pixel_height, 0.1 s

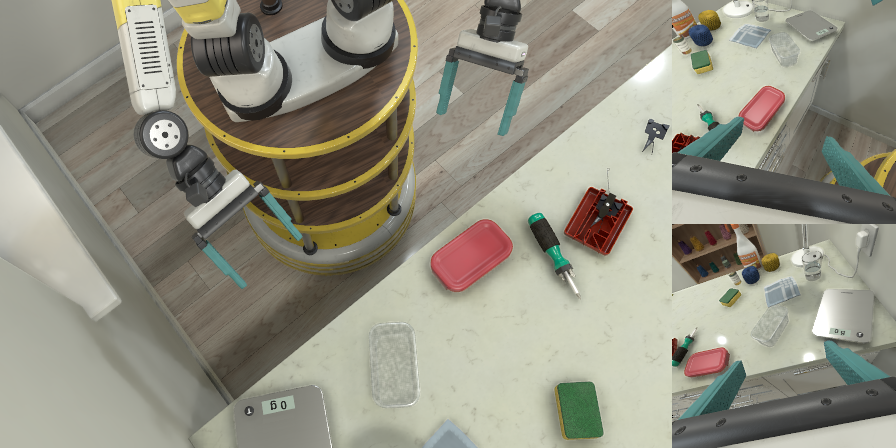R -211 1020 375, 52 67 -53, -76 9 -64, 110. L 149 1037 635, -24 73 -64, -84 18 51, 110. Camera 1257, -9 92 39, 100 9 0

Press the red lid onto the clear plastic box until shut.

R293271219499515502500 L477140202509510498500
